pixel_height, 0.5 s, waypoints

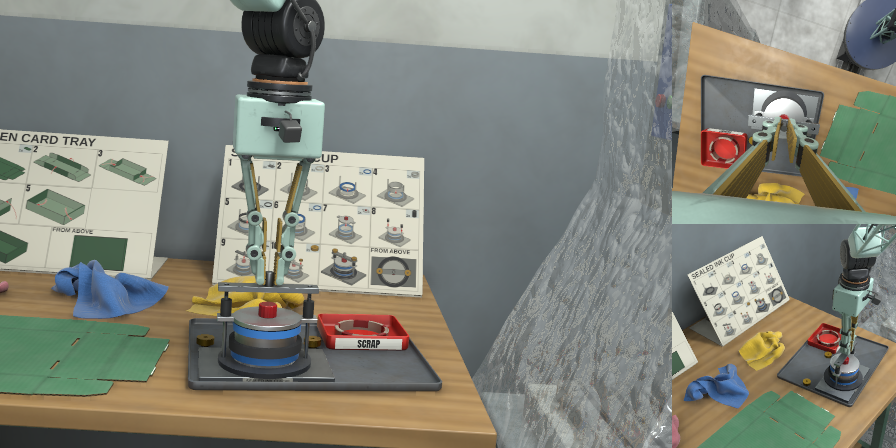R -75 294 1204, 0 100 0, -99 0 -16, 13. Camera 451, 1 18 98, 100 -7 0

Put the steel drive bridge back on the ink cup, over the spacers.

R268274145500500500494
